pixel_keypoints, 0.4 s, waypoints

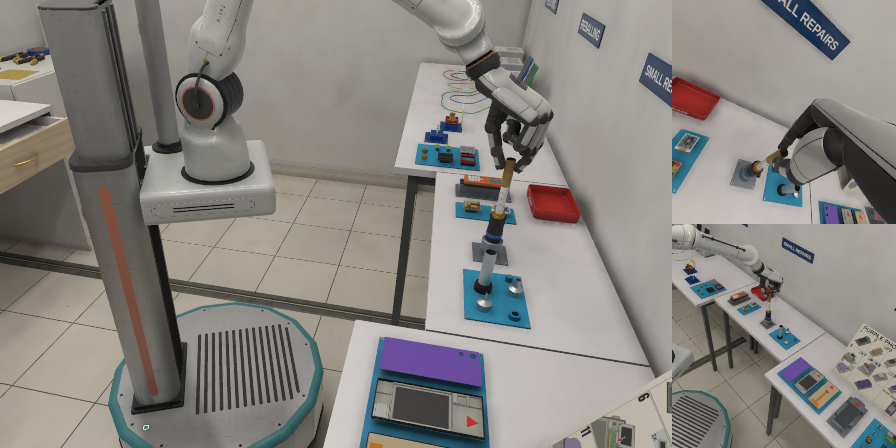R 354 -125 979, -1 86 51, 91 22 -35, 4, tips 21 49 176, 22 84 178, 9 64 89, -14 61 80, -31 59 73. Camera 621, 3 -85 -52

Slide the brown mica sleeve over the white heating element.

R681342516665425514673428516t501511497i502488496m500500500r500500500l501500501
